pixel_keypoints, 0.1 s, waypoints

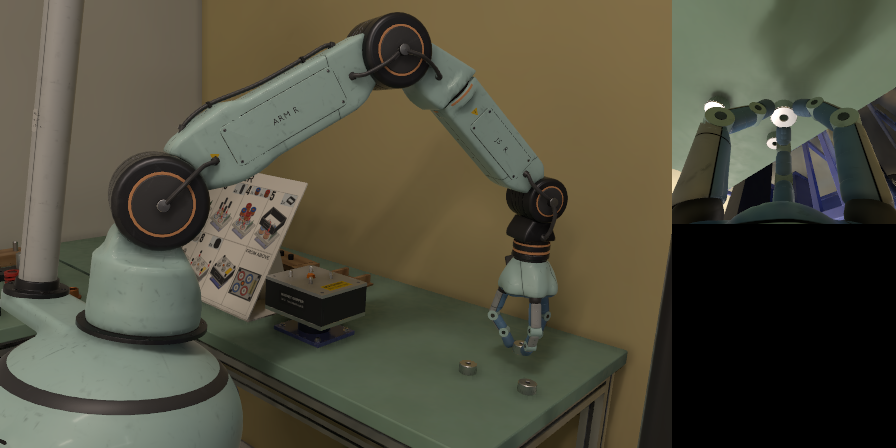R 317 201 1108, -3 97 22, 89 12 -43, 24, tips 0 -20 146, 17 10 146, -18 10 146. Base. Camera 472, 5 -98 -22

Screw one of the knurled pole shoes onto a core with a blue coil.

R674562504659660497677663510t500509496i486492494m513493493 B500499500
